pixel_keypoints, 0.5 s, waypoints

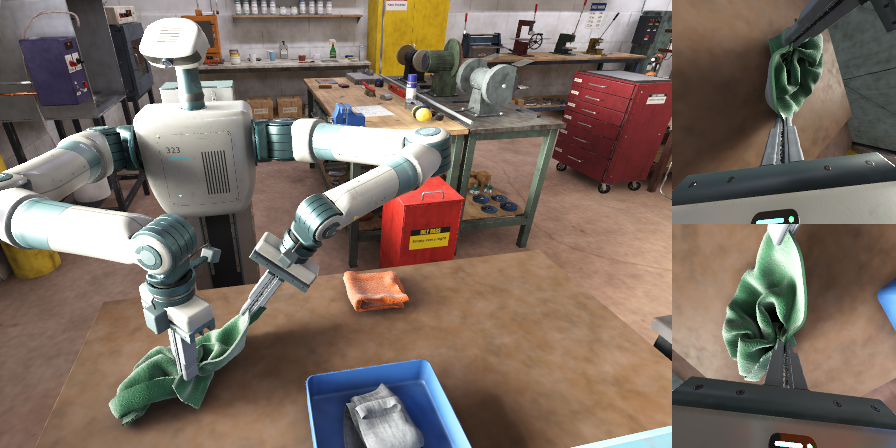R -260 255 698, -5 88 48, 80 32 -51, 4. L -182 180 828, -58 74 33, -81 -56 -17, 3. Base. Camera 1499, 0 -87 -49

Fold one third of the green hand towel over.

R297534488310625473313631471 L421492438400565452406572442 B500500500
